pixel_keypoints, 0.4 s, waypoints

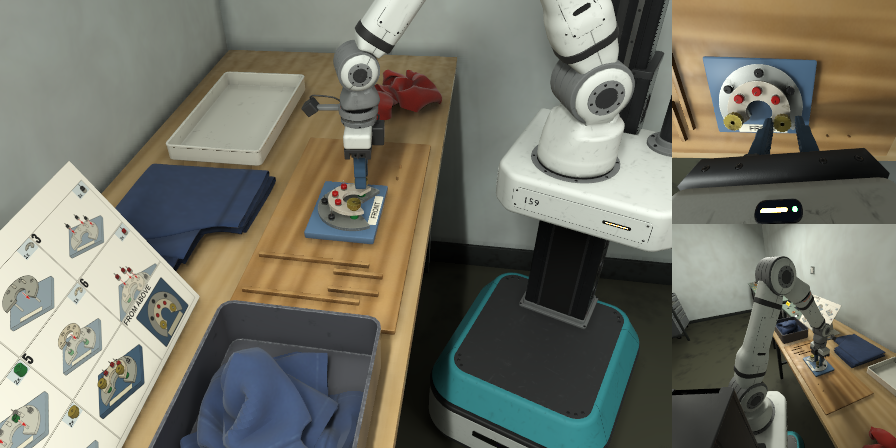R 48 -91 1157, 6 78 62, 10 -63 77, 31. Base. Camera 721, -6 -78 -62

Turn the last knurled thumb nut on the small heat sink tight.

R522345500535434506514421495 B500500500
